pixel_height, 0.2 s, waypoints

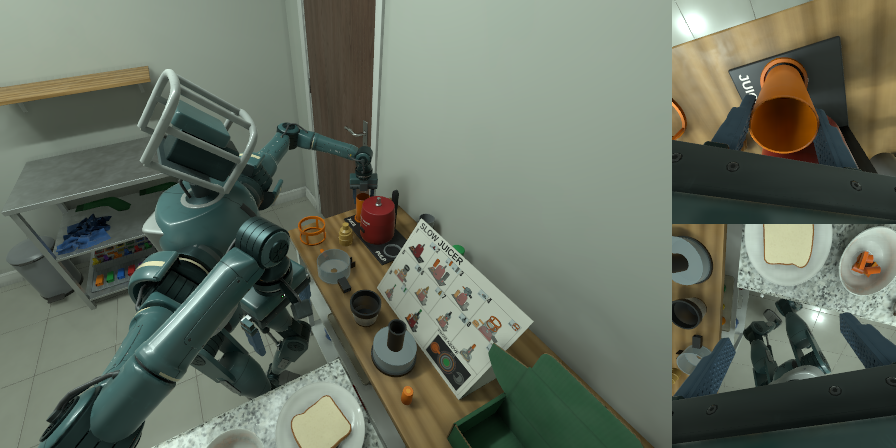R -117 535 347, 0 100 -1, -61 0 -80, 110. L 83 832 1128, 0 100 -1, 100 0 -5, 57. Base. Camera 939, -2 65 76, 100 4 0

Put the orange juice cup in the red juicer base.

L362199107500500500514 B500500500
